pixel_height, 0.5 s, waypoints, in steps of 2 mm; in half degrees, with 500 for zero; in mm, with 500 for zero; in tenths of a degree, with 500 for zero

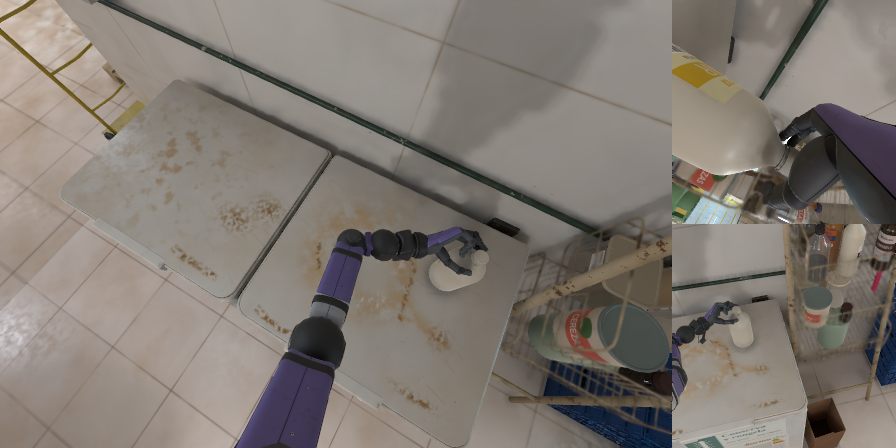R 346 666 163, 80 12 -59, 60 -6 80, 57, tips 15 12 122, 24 84 123, 6 83 123, -8 31 78, -18 32 70. Base. Camera 1811, 0 93 36, 100 0 0

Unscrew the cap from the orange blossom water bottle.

R478255582503500495491t500504500i500498500m500495500r500500500l500500501 B500500500
